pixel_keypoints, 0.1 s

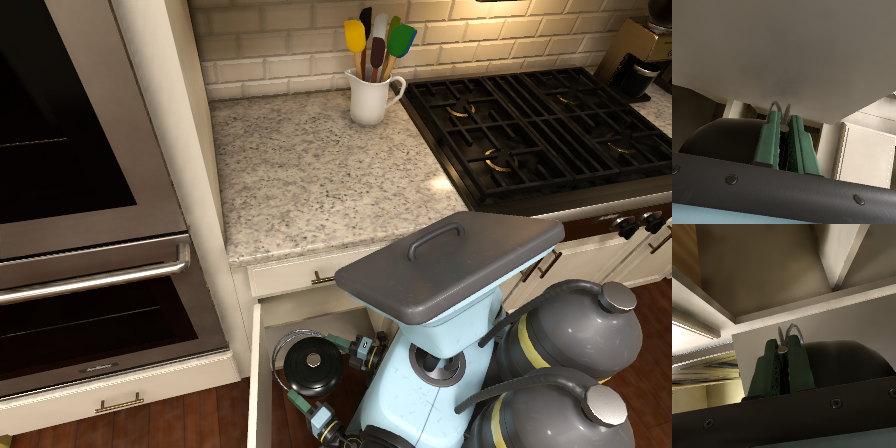R -16 342 1196, -91 -30 28, 0 68 74, 10. L -116 463 1090, -74 -48 46, -1 -68 -73, 10. Camera 1678, 6 -65 -76

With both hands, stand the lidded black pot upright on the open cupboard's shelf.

R531694499494667502494672496 L489802499456752502457756495
